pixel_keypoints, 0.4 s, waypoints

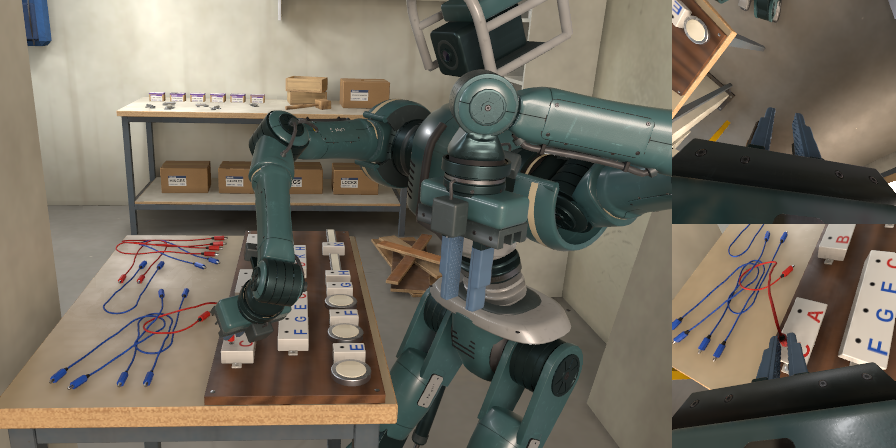R -173 179 1046, -43 46 77, 82 -16 55, 11. L 140 76 690, -3 95 32, 62 27 -74, 26. Base. Camera 1432, 3 -95 -31

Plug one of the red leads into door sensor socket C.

R421629504391671505404665502 L635445500 B500500500
